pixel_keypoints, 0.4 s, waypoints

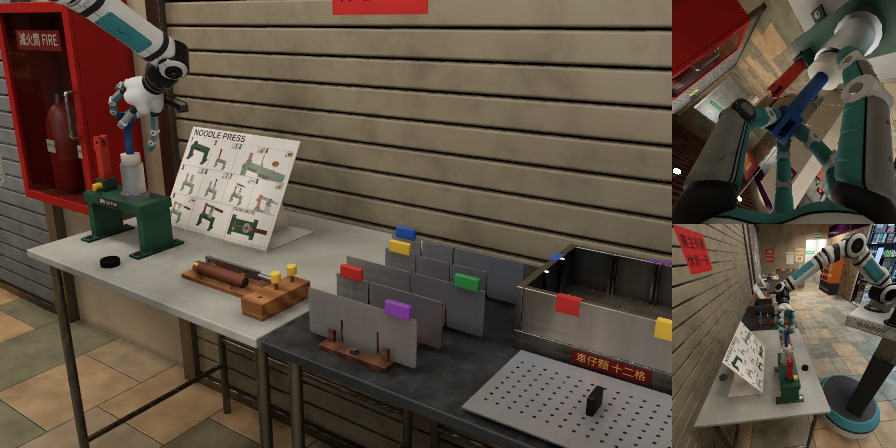R -530 -267 1706, -63 43 64, -61 24 -76, 20, tips 0 -19 145, 89 -29 145, 10 14 145, -11 14 144, -89 -29 145. Base. Camera 615, -2 -95 -31

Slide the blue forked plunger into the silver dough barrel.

R313321506296359502288361509t501522486i500500500m499482491r497486494l500500500 B500500500
